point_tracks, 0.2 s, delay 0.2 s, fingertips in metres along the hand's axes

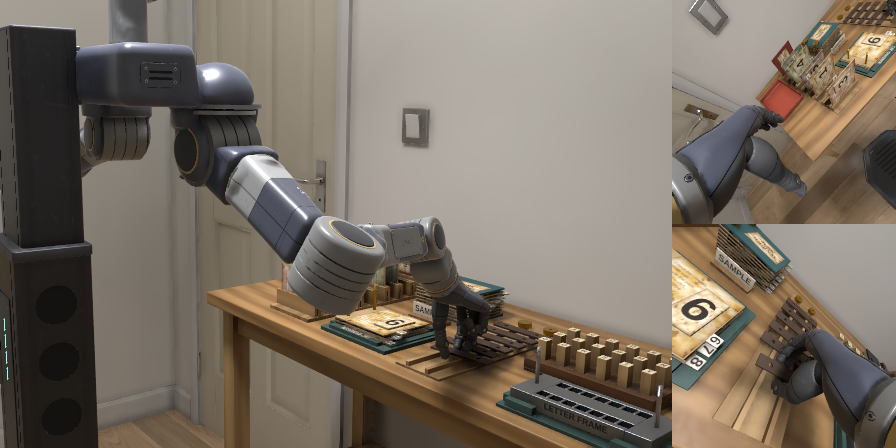R 201 211 1260, 0 98 19, 74 -13 66, 29, tips 15 25 124, 24 68 125, 6 69 125, -10 40 66, -21 39 60. L -269 -103 1592, -12 99 10, -92 -7 -39, 96, tips 15 12 123, 21 -106 124, 4 -106 125, -13 -107 122, -28 -104 102. Base. Camera 443, 2 -98 -18
0: (454.9, 278.8, 1.237)
1: (443.7, 350.2, 1.244)
2: (461.7, 343.4, 1.276)
3 thumb: (0.015, 0.025, 0.124)
4 index: (0.024, 0.068, 0.125)
5 middle: (0.006, 0.069, 0.125)
6 ring: (-0.010, 0.040, 0.066)
7 little: (-0.021, 0.039, 0.060)
10: (215.8, 119.6, 1.580)
11: (183.5, 172.8, 1.570)
12: (236.4, 177.8, 1.615)
13 thumb: (0.015, 0.012, 0.123)
14 index: (0.021, -0.106, 0.124)
15 middle: (0.004, -0.106, 0.125)
16 ring: (-0.013, -0.107, 0.122)
17 little: (-0.028, -0.104, 0.102)
base: (0.000, 0.000, 0.000)

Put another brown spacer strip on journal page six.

0: (452.8, 281.3, 1.234)
1: (441.5, 352.9, 1.240)
2: (459.7, 345.9, 1.273)
7 little: (-0.021, 0.039, 0.059)
10: (215.8, 119.6, 1.580)
11: (183.4, 172.8, 1.570)
12: (236.4, 177.8, 1.614)
